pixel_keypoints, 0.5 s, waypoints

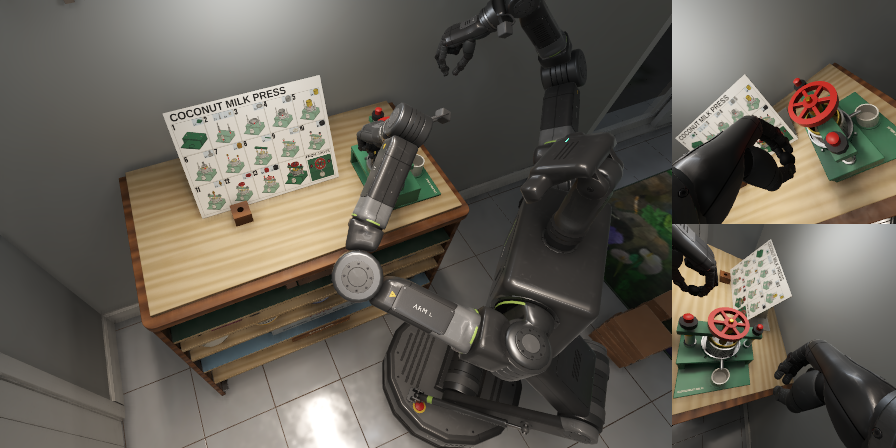R 296 -397 1048, 1 56 83, -96 -23 17, 8, tips 15 35 124, 23 58 126, 6 58 125, -10 40 66, -22 39 59. L 105 -165 1004, -2 56 83, 43 75 -49, 13, tips 15 -33 124, 24 -61 125, 6 -61 125, -10 -43 56, -22 -42 51. Base. Camera 977, 1 -55 -83

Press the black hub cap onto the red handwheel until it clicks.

R624202500t500499500i500501500m500500500r500500500l500500500 L558298508554362511549353505t501484495i499508498m500507497r500500500l501501500 B500500500
